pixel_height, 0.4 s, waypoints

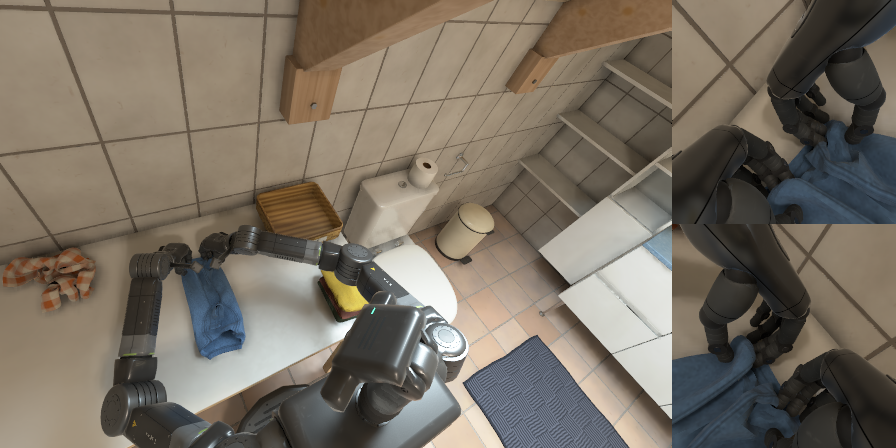R -177 977 568, -8 99 -7, -84 -4 54, 19, tips 16 34 122, 21 67 125, 4 69 125, -12 67 122, -28 69 109. L -249 977 534, 10 99 4, 3 3 -100, 18, tips 16 -34 122, 21 -66 125, 4 -69 125, -12 -66 122, -28 -69 109. Base. Camera 994, 18 76 62, 97 -23 0

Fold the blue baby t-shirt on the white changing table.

R212261015500500500490t500504499i500495499m500495500r500495500l500495500 L185268016500500500490t500495499i500505499m500505500r500504500l500504500 B500500500
